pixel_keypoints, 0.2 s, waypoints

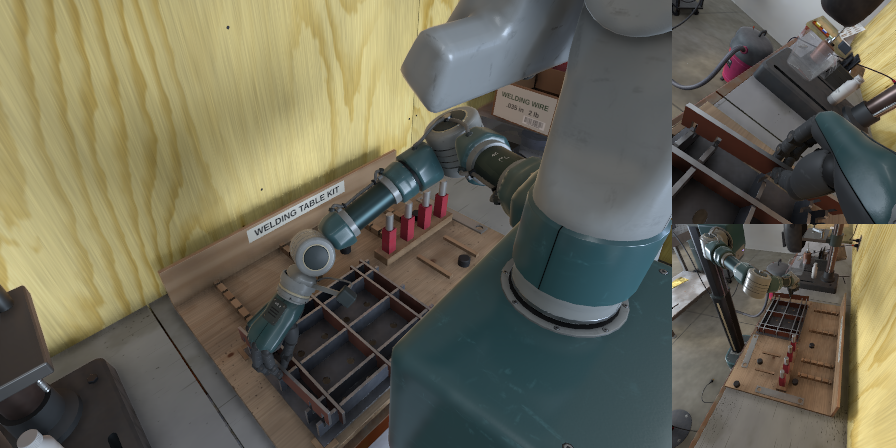R -103 259 740, 1 84 54, -70 39 -60, 0, tips 15 38 124, 23 54 126, 6 54 125, -10 40 62, -20 38 54. Base. Camera 749, -6 -78 -62

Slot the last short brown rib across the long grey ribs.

R438646510447712507440719511t503521491i498488495m500491495r500500500l500500501 B500500500
